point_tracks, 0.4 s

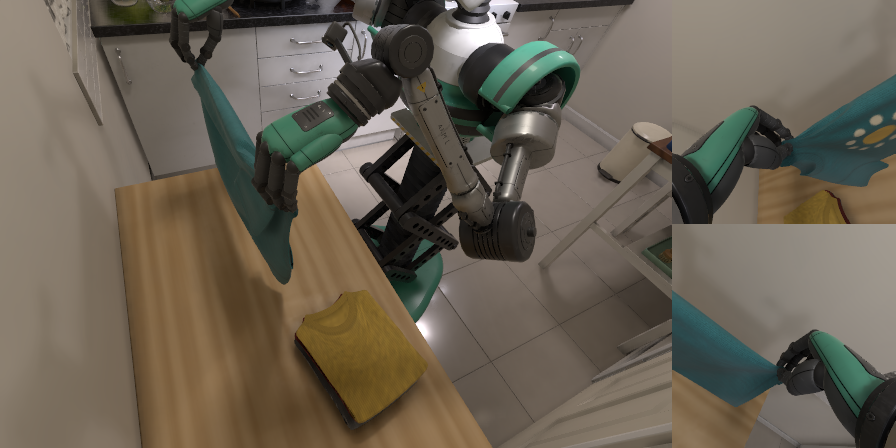R -259 -308 652, -24 71 67, -80 25 -55, 0, tips 15 46 121, 20 59 125, 4 57 124, -12 54 122, -28 56 109. L -75 -45 458, -27 69 68, 83 -20 53, 0, tips 18 -47 122, 25 -59 127, 4 -53 125, -13 -48 122, -27 -50 109. Base. Camera 1485, 11 -64 -76
0: (196.9, -12.8, 0.572)
1: (204.0, 60.8, 0.658)
2: (193.3, 60.7, 0.647)
3: (0.015, 0.046, 0.121)
4: (0.020, 0.059, 0.125)
5: (0.004, 0.057, 0.124)
6: (-0.012, 0.054, 0.122)
7: (-0.028, 0.056, 0.109)
10: (295.6, 107.2, 0.377)
11: (285.5, 188.4, 0.464)
12: (271.8, 190.6, 0.453)
13: (0.018, -0.047, 0.122)
14: (0.025, -0.059, 0.127)
15: (0.004, -0.053, 0.125)
16: (-0.013, -0.048, 0.122)
17: (-0.027, -0.050, 0.109)
base: (0.000, 0.000, 0.000)

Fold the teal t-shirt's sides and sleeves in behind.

0: (196.6, -12.4, 0.572)
1: (203.8, 61.2, 0.657)
2: (193.1, 61.1, 0.646)
3: (0.019, 0.069, 0.109)
4: (0.020, 0.042, 0.118)
5: (0.005, 0.051, 0.122)
6: (-0.013, 0.054, 0.122)
10: (295.3, 108.2, 0.377)
11: (285.3, 189.3, 0.463)
12: (271.7, 191.6, 0.453)
13: (0.020, -0.071, 0.109)
14: (0.020, -0.036, 0.117)
15: (0.004, -0.046, 0.121)
base: (0.004, -0.030, 0.102)
